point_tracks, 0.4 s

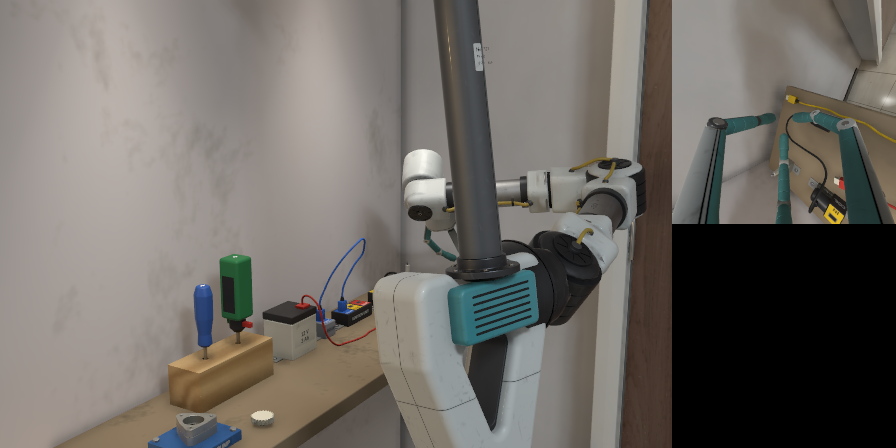R 282 72 1861, 38 59 71, -63 73 -27, 31, tips 0 -21 200, 19 11 200, -19 11 199. Base. Camera 590, -2 -98 -22
0: (446.5, 223.6, 1.776)
1: (468.6, 247.2, 1.868)
2: (455.3, 264.1, 1.854)
3: (0.000, -0.021, 0.200)
4: (0.019, 0.011, 0.200)
5: (-0.019, 0.011, 0.199)
base: (0.000, 0.000, 0.000)

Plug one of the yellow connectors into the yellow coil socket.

0: (458.4, 249.7, 1.802)
1: (479.6, 263.0, 1.902)
2: (472.7, 283.1, 1.885)
3: (0.000, -0.022, 0.199)
5: (-0.020, 0.011, 0.199)
